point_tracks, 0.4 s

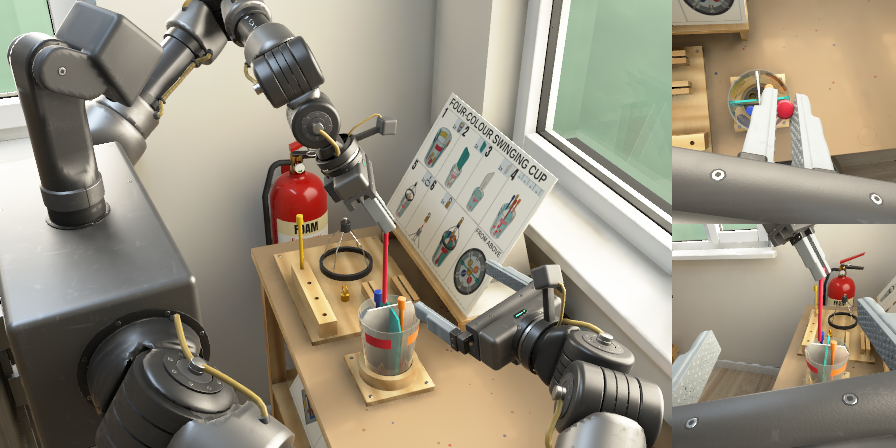R 158 86 969, -55 -36 75, 81 -42 40, 110. L 79 -5 1192, 54 71 45, 3 52 -85, 12. Base. Camera 947, -2 -85 -52
0: (528.8, 334.2, 0.879)
1: (419.7, 313.6, 0.943)
2: (495.9, 267.3, 0.995)
10: (344.2, 163.0, 1.138)
11: (385.8, 225.4, 1.178)
12: (384.1, 214.8, 1.206)
base: (0.000, 0.000, 0.000)

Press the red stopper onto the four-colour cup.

0: (528.7, 333.6, 0.880)
1: (419.8, 313.1, 0.944)
2: (495.9, 266.9, 0.996)
10: (345.4, 218.5, 1.191)
11: (384.8, 274.3, 1.236)
12: (383.8, 267.2, 1.254)
